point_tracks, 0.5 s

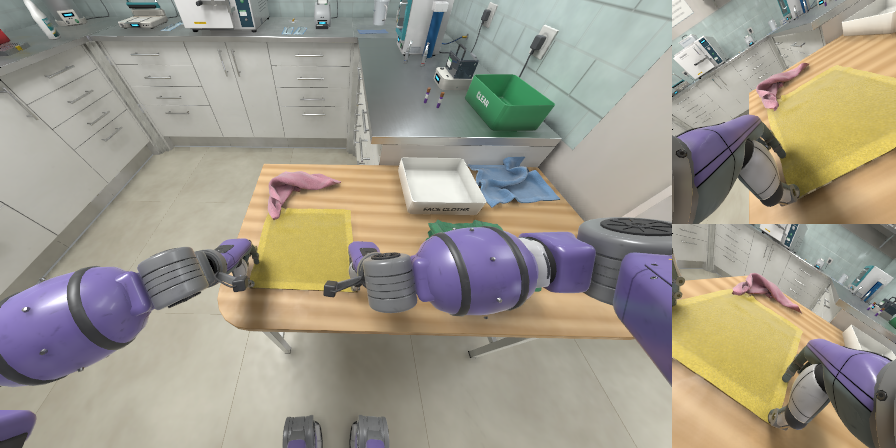R 41 119 531, -8 62 78, -2 -78 62, 28, tips 15 17 125, 15 76 126, 6 44 75, -10 40 67. L -199 113 536, 8 62 78, 0 79 -62, 27, tips 15 -18 124, 15 -76 125, 6 -44 74, -10 -40 66. Base. Head 0 52. Camera 1310, 0 -62 -78
0: (361.3, 245.8, 0.437)
1: (353.2, 283.0, 0.516)
2: (351.7, 264.3, 0.546)
3: (0.015, 0.017, 0.125)
4: (0.015, 0.076, 0.126)
5: (0.006, 0.044, 0.075)
6: (-0.010, 0.040, 0.067)
10: (229.2, 242.7, 0.442)
11: (249.7, 279.4, 0.522)
12: (254.2, 261.4, 0.550)
13: (0.015, -0.018, 0.124)
14: (0.015, -0.076, 0.125)
15: (0.006, -0.044, 0.074)
16: (-0.010, -0.040, 0.066)
base: (0.000, 0.000, 0.000)
head: (-0.002, 0.902)

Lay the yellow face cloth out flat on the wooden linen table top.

0: (360.5, 247.3, 0.442)
1: (352.5, 283.8, 0.520)
2: (351.2, 265.4, 0.550)
5: (0.006, 0.044, 0.074)
10: (230.4, 243.9, 0.445)
11: (250.6, 280.2, 0.525)
12: (255.0, 262.2, 0.554)
15: (0.006, -0.043, 0.074)
